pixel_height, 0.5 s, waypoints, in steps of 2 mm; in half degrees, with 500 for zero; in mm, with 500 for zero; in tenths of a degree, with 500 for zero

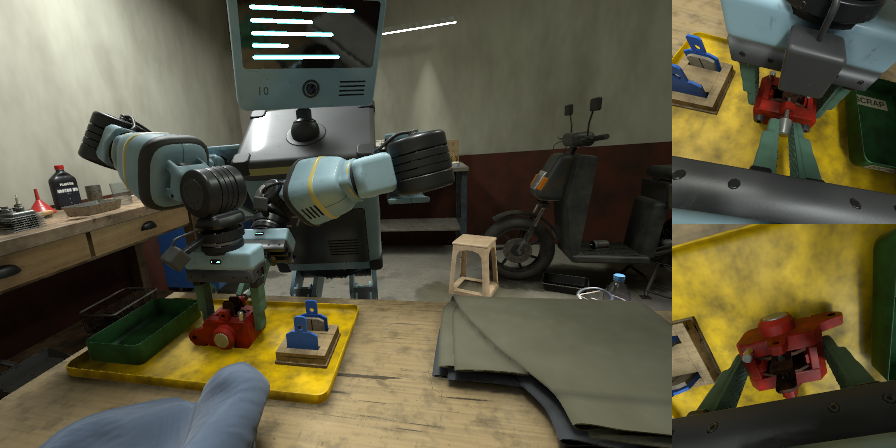R -184 260 499, -1 100 1, -97 -1 23, 80. L -171 237 552, -18 63 -76, -97 0 23, 13. Base. Camera 1097, -2 23 97, 100 8 0

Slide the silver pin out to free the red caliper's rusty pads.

R231320419499500500490 L255284430501501500487 B500500500
